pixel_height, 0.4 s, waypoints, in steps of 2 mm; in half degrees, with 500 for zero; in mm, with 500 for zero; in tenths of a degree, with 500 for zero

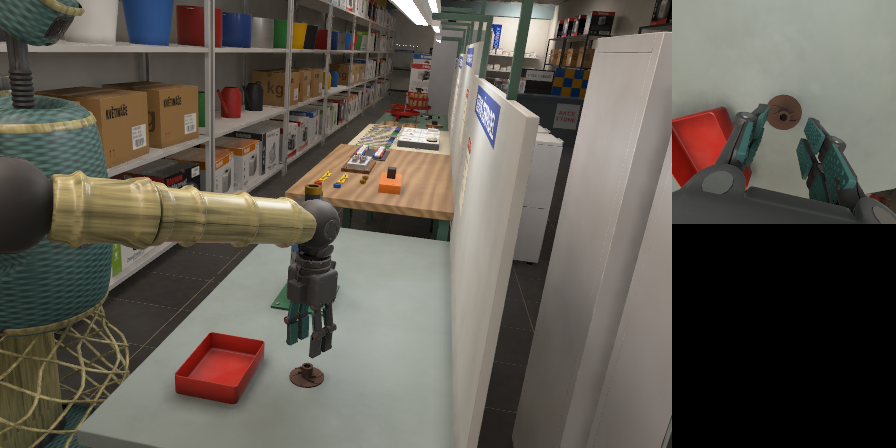R -14 532 888, 1 100 0, 75 0 -67, 48. Base. Camera 1359, 2 32 95, 100 -7 0

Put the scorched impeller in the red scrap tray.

R308346404500500500488 B500500500
